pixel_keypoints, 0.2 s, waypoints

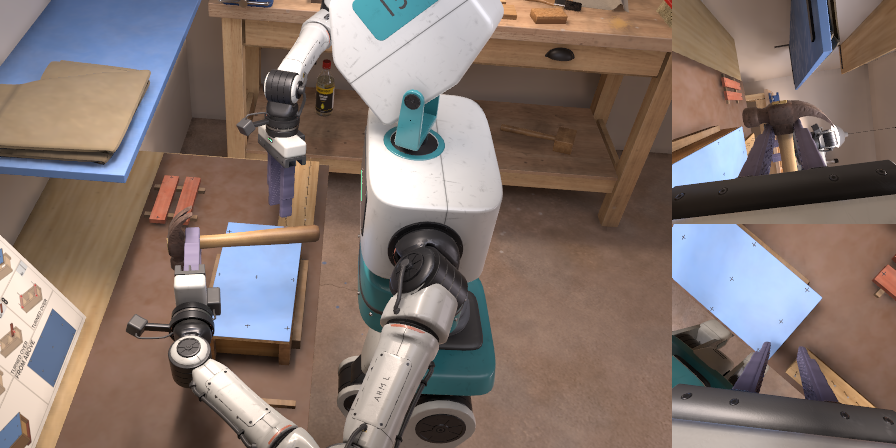R -117 -40 1535, -6 86 51, -49 -47 74, 44. L -249 33 1281, -13 -66 74, 6 -75 -66, 31. Base. Camera 1974, 6 -75 -66

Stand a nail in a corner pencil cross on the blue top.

R447379528447467522433449521 L358600500358519508358532492 B500500500
